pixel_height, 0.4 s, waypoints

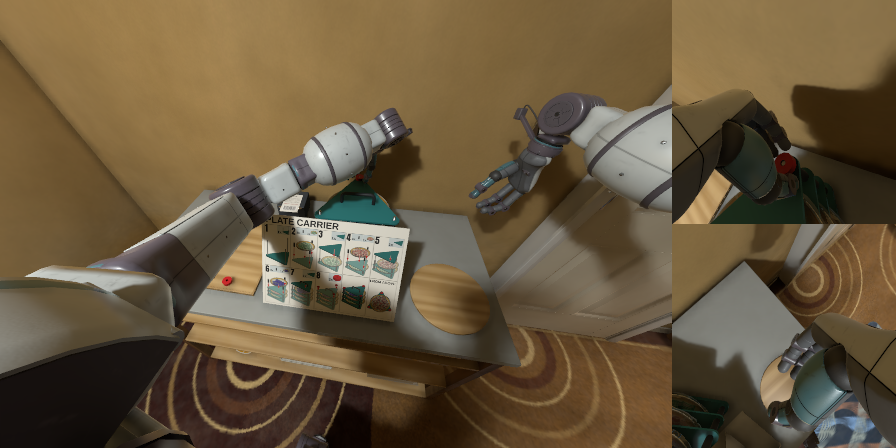R 421 419 507, -71 70 -8, 70 71 4, 44, tips 22 26 153, 30 90 154, 6 90 154. L 94 487 739, 0 100 1, 63 0 -78, 36, tips 21 -30 153, 30 -86 154, 6 -86 154. Base. Head 22 46. Camera 707, 0 72 70, 100 0 0

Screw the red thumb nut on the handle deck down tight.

R479198290500500500501t500500500i500500500m500501500 L359174221500500501499t499499500i500501500m500501500 B500501500
